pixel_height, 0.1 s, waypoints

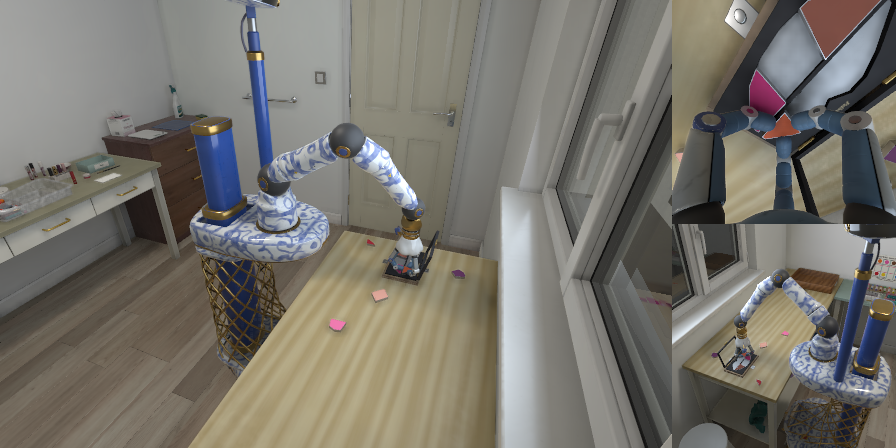R 248 790 1029, 1 100 0, 98 -1 -20, 20, tips 0 -19 131, 16 8 132, -15 8 132. Base. Camera 809, 0 50 87, 100 0 0

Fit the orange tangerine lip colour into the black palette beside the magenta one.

R406270018500500500485t500501500i497498499m502498498 B500501500
